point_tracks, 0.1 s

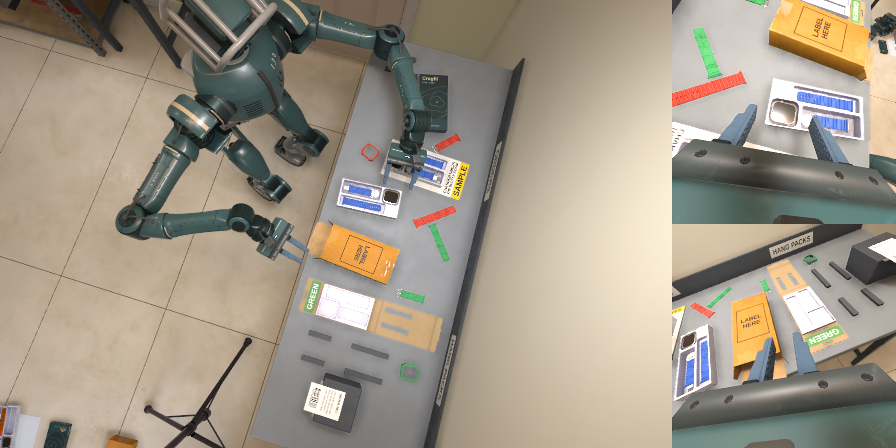R -100 89 1089, 73 50 46, -49 86 -17, 26. L 199 -132 1191, -16 76 62, -97 -25 5, 73. Base. Camera 1243, 0 -18 -98
0: (267.1, 233.3, 1.034)
1: (304.5, 246.8, 1.093)
2: (296.6, 260.4, 1.085)
10: (408.1, 148.1, 1.117)
11: (383.2, 178.1, 1.194)
12: (411.6, 185.1, 1.189)
base: (0.000, 0.000, 0.000)

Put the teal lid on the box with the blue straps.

0: (267.2, 233.2, 1.033)
1: (304.5, 246.7, 1.093)
2: (296.7, 260.3, 1.085)
10: (414.4, 131.6, 1.120)
11: (383.9, 162.0, 1.196)
12: (423.7, 170.8, 1.191)
